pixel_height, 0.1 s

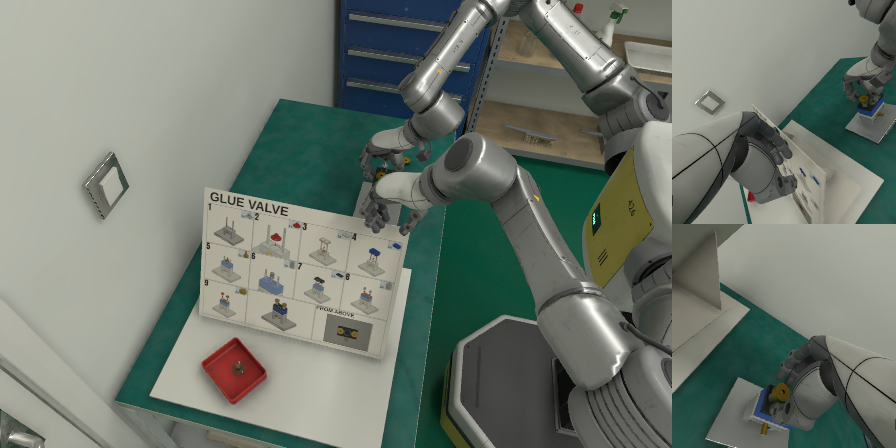R 126 806 833, 1 100 1, -92 1 39, 33, tips 15 26 134, 26 75 135, 7 75 135, -11 43 71. L 117 646 546, 0 100 0, 86 0 -52, 24, tips 15 -30 134, 25 -71 135, 6 -71 135, -11 -72 131. Base. Camera 963, 2 77 64, 100 -2 0

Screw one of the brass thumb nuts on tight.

R380175157499449501499t500499500r500500499 L393222317500500500499t500500500i500500500r500501500 B500500500
